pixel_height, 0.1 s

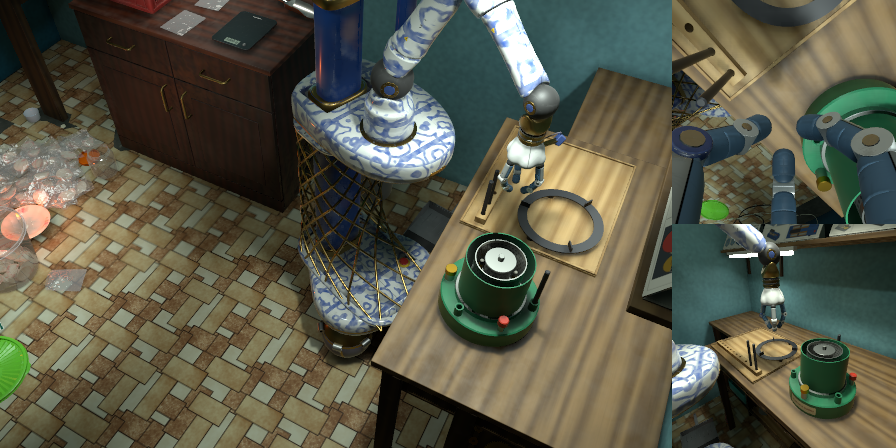R 438 1108 1061, 1 100 -1, -13 -1 -99, 23, tips 0 -19 146, 17 10 147, -17 9 146. Base. Camera 1340, 0 76 65, 100 0 0

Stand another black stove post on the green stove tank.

R508170221502504501501t500501500i499500500m500500500
